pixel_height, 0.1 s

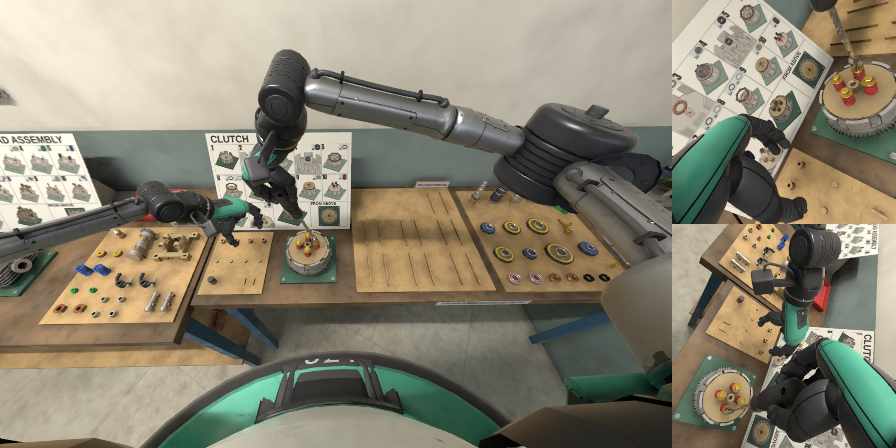R -105 318 323, 28 95 15, -95 24 21, 25, tips 15 27 124, 20 66 125, 4 68 125, -13 60 122, -27 62 109. L -238 482 355, 1 100 -1, -56 -1 -83, 60, tips 15 -9 124, 23 -84 126, 6 -84 125, -10 -41 66, -21 -39 59. Base. Head -3 51. Camera 595, 0 78 62, 100 0 0

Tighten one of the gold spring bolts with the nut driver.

R291194277500514511485t503532487i499480493m501486495r500501500l500500500 L246232113500500500501t500500500i500500500m500500500r500500500l500500500 B500500500 E500499
